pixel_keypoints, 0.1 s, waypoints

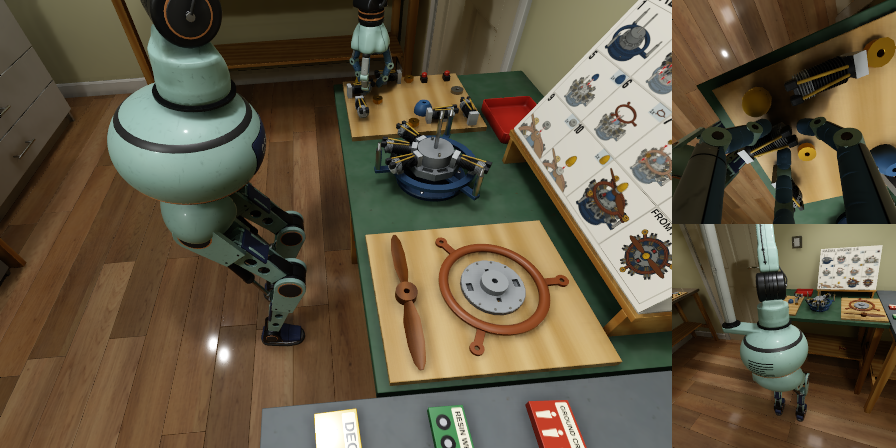R 86 -369 998, 3 67 74, 68 53 -51, 34, tips 0 -25 146, 22 13 147, -22 13 147. Base. Camera 1342, -4 -67 -74

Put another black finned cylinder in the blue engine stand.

R532222506524288503537297507t500501500i495497500m505497500 B500500500
